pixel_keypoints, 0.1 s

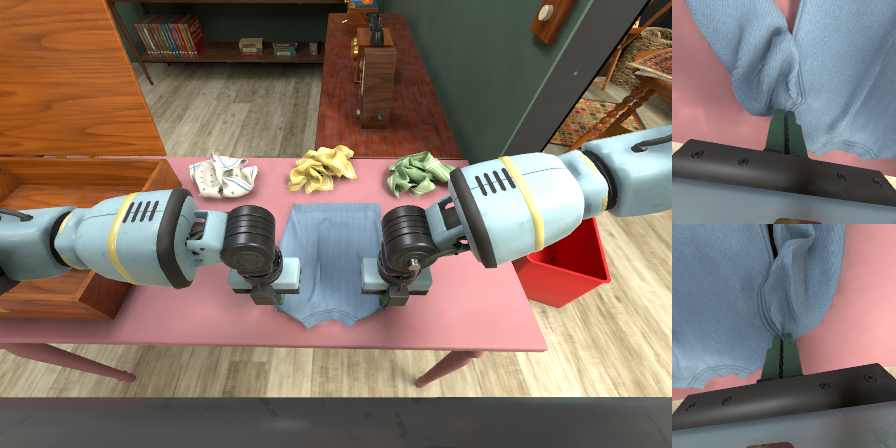R 99 150 543, -1 62 78, 100 2 0, 2. L -117 147 545, 1 61 79, 100 0 -2, 2. Base. Head 0 52. Camera 535, 0 -62 -79

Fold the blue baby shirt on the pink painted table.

R560566490545611492553611492 L425565490443609492435609492 B500500500
